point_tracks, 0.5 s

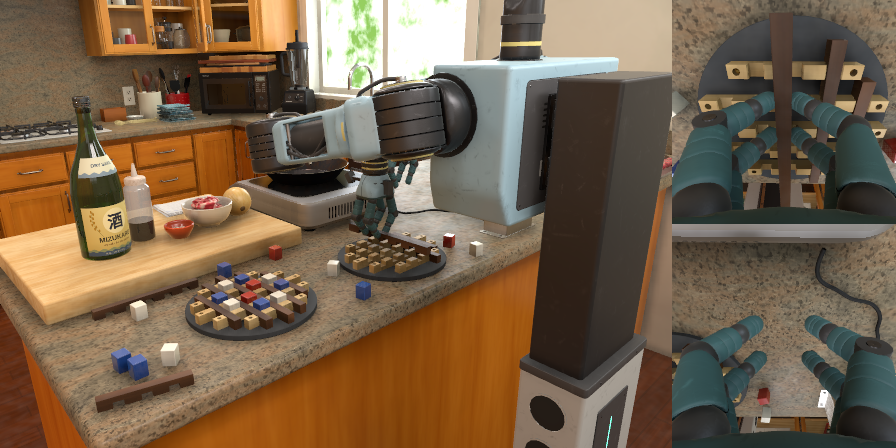R 163 -118 1430, 3 95 32, 74 -23 63, 34, tips 19 -25 131, 19 25 131, -19 25 131, -19 -25 131. L 90 14 1219, 3 95 31, 75 -23 63, 8, tips 19 11 130, 19 -13 130, -19 -12 130, -19 12 130. Base. Camera 469, -2 -95 -32
0: (396.3, 134.3, 1.392)
1: (388.9, 180.9, 1.413)
2: (402.5, 177.3, 1.447)
3: (0.019, -0.025, 0.131)
4: (0.019, 0.025, 0.131)
5: (-0.019, 0.025, 0.131)
6: (-0.019, -0.025, 0.131)
10: (373.9, 177.9, 1.181)
11: (378.4, 227.6, 1.228)
12: (369.8, 230.5, 1.210)
13: (0.019, 0.011, 0.130)
14: (0.019, -0.013, 0.130)
15: (-0.019, -0.012, 0.130)
16: (-0.019, 0.012, 0.130)
base: (0.000, 0.000, 0.000)

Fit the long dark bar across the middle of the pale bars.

0: (396.0, 134.3, 1.392)
1: (388.6, 180.9, 1.412)
2: (402.3, 177.3, 1.447)
5: (-0.019, 0.024, 0.130)
10: (378.1, 181.1, 1.188)
11: (381.5, 230.6, 1.233)
12: (375.5, 232.8, 1.220)
13: (0.019, -0.002, 0.124)
14: (0.019, 0.008, 0.120)
15: (-0.019, 0.009, 0.120)
16: (-0.019, -0.009, 0.120)
